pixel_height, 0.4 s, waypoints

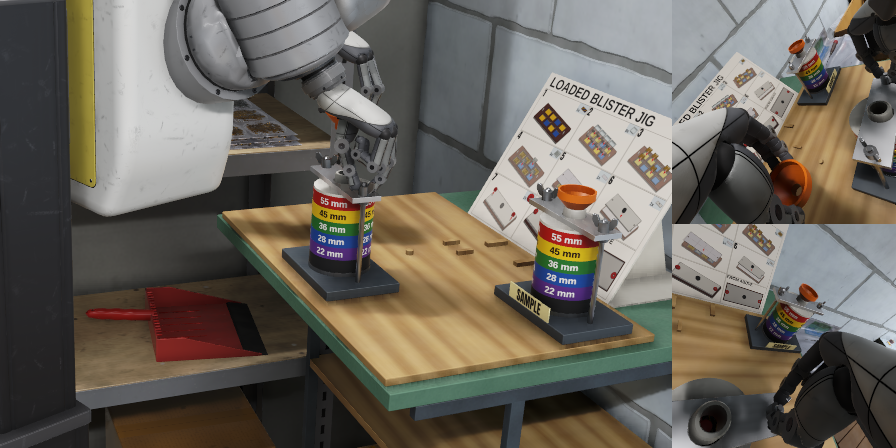R 69 499 1535, 0 100 0, 97 0 -25, 2, tips 16 37 133, 20 63 134, 7 49 67, -11 47 60. L 34 446 1760, 0 100 1, -96 0 28, 46, tips 14 -20 134, 26 -82 136, 8 -83 136, -11 -75 131. Base. Camera 685, 2 34 94, 100 -6 0

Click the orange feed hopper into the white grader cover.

R364182186500501500498t504519494i500486495m500500500r500500500 L341106239500500500485t505459486i498527493m499517495 B500500500
